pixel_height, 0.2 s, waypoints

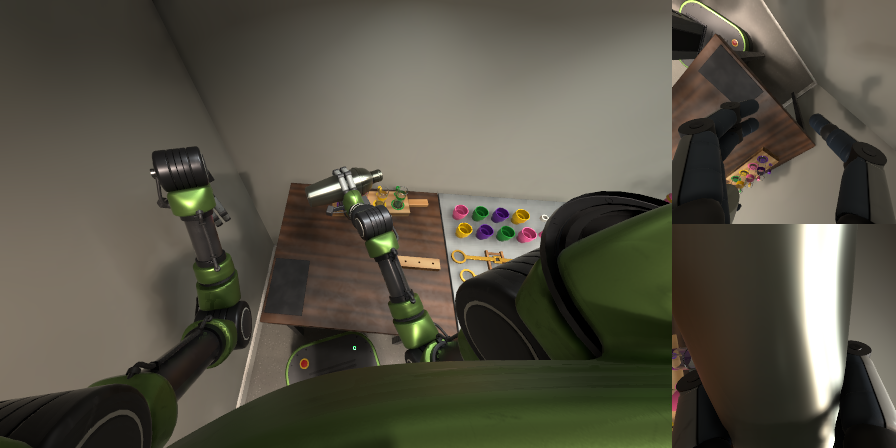R 10 594 513, -37 0 93, 0 -100 0, 35, tips 0 -36 143, 12 16 143, -12 17 143. L -324 564 365, 0 100 0, -66 0 75, 56, tips 0 37 146, 12 -35 146, -12 -35 146. Base. Head -15 60. Camera 885, 0 87 50, 100 0 0

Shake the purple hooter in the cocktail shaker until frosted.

R379167292501528500485t500536489i500475489m500472488 L215210322500500500501t500500499i500499500m500499500 B500500500
